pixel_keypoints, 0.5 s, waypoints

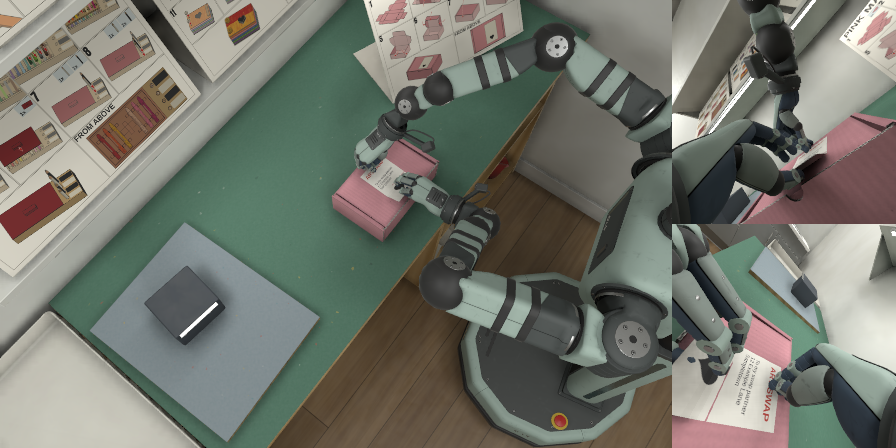R 83 -129 1404, 3 40 92, -89 43 -16, 0, tips 11 41 102, 17 36 103, 4 40 103, -10 42 102. L 154 -89 1373, -57 -17 80, 65 51 57, 17, tips 11 -22 104, 21 -51 106, 5 -52 105, -9 -35 50. Base. Camera 2119, -4 -40 -92

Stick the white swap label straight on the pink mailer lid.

R536376503538414503531419503t508533476i498482488m501489494r500500500 L604450500573448502561431499t503504500i499497500m500499500r500502505 B500500500
